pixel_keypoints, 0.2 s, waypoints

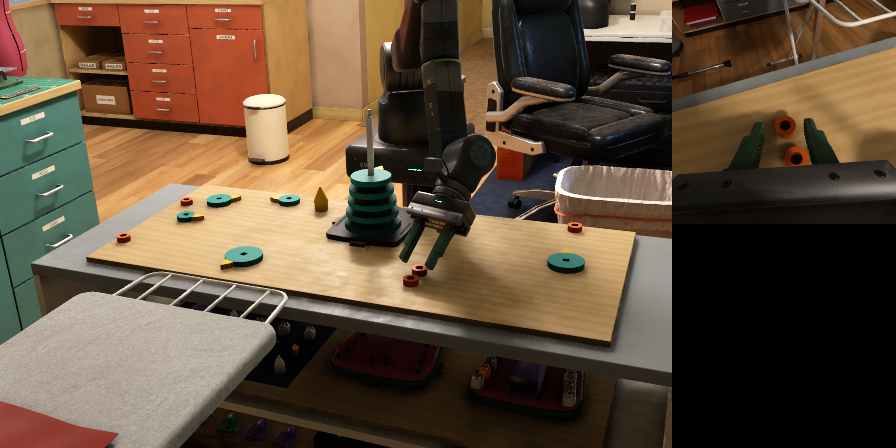R 146 61 1426, -46 83 -32, -78 -21 59, 44. Base. Camera 662, -5 -92 -38

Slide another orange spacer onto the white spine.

R604484498 B500500500
